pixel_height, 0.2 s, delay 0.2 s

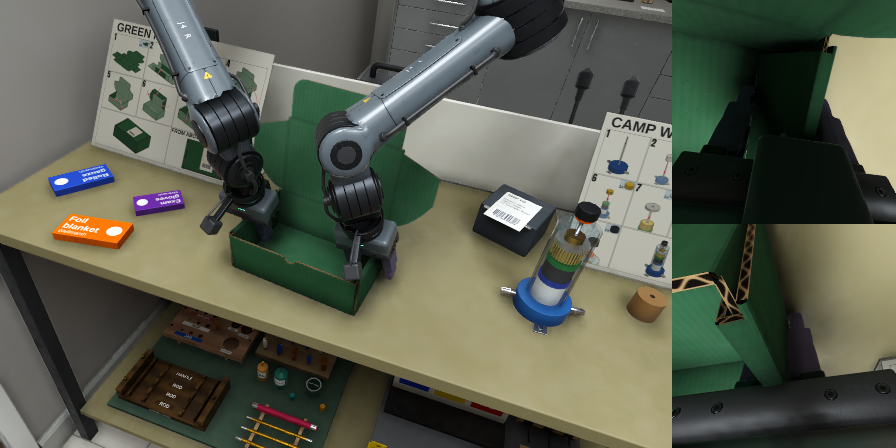R -97 579 708, 14 94 31, -91 0 42, 14. L 116 569 621, 27 92 28, 90 -13 -42, 56. Base. Camera 599, 5 61 79, 100 -8 0

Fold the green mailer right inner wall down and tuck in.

R263233010503500498497 L374265028500500497499 B500500500
